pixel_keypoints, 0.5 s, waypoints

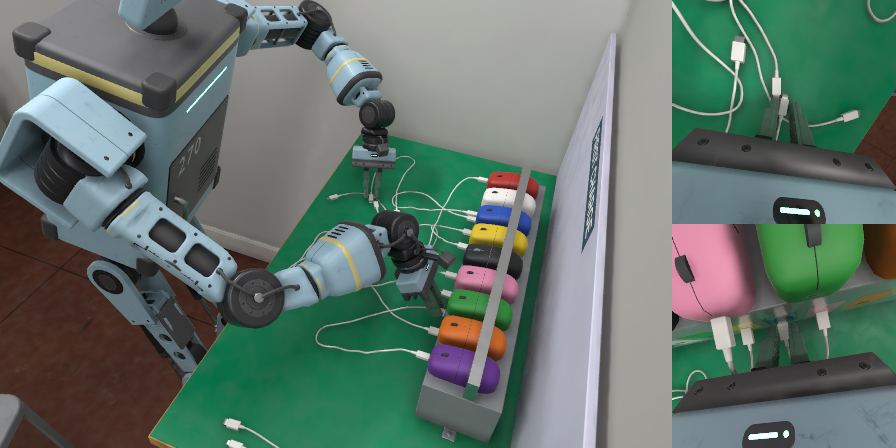R 210 172 1106, 47 78 42, -39 61 -70, 14. L 94 -82 1429, -5 95 32, -100 -7 5, 16. Base. Camera 917, 3 -74 -67

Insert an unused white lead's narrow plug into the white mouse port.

R585563495610621491608632499 L533387501 B500500500
